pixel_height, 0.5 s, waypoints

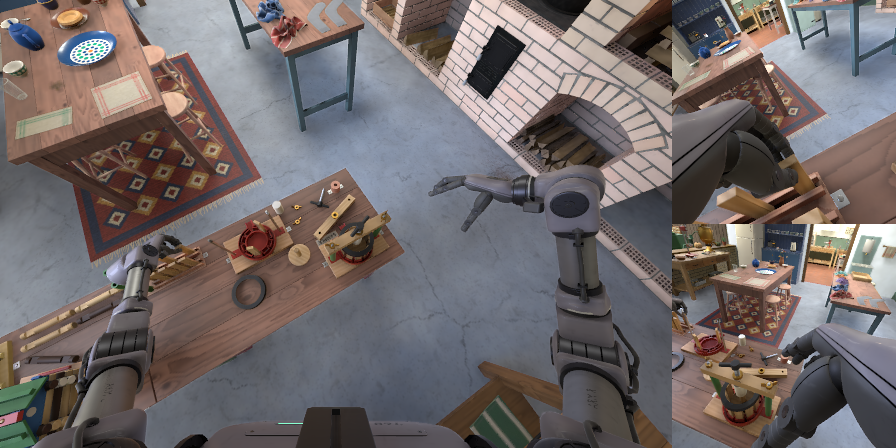R 292 523 245, -42 87 -25, -51 0 86, 96, tips 15 -12 123, 26 105 124, 5 106 125, -16 106 122, -40 102 103. L -631 866 238, 19 98 11, 48 1 -88, 10, tips 15 -35 125, 22 -61 125, 5 -59 126, -11 -40 66, -27 -37 59. Base. Head 0 69. Camera 981, 0 93 36, 100 0 0

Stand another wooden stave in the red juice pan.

R449208459501500500500t500500500 L177247111501499500490t502480493i499509498m500509496r500500497l500500497 B500500500
